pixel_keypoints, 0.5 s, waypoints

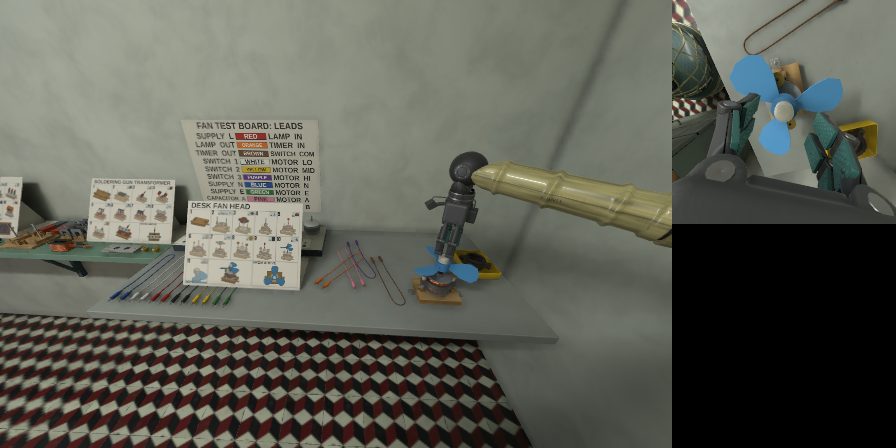R 337 65 678, 0 89 46, 58 -37 72, 70. Base. Camera 560, 0 -89 -46

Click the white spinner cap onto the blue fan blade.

R633445387618519392625499402 B500500500
